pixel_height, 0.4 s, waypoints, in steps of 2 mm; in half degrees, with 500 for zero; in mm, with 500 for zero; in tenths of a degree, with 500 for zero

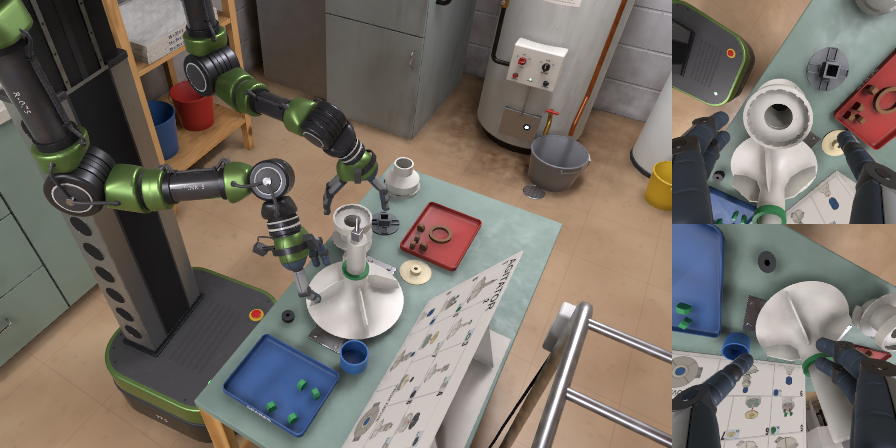R -38 829 663, 37 93 7, 9 -11 99, 68, tips 0 -43 146, 12 43 147, -12 42 147. L 46 844 891, 1 100 -2, 100 -1 2, 119, tips 0 69 146, 12 -67 147, -12 -67 147. Base. Camera 1722, 0 71 70, 100 0 0

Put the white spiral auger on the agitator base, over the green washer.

R301340422502527530500t500499500i500500500m500500500 L353209432502503501499t500500500i500500500m500500500 B500500500
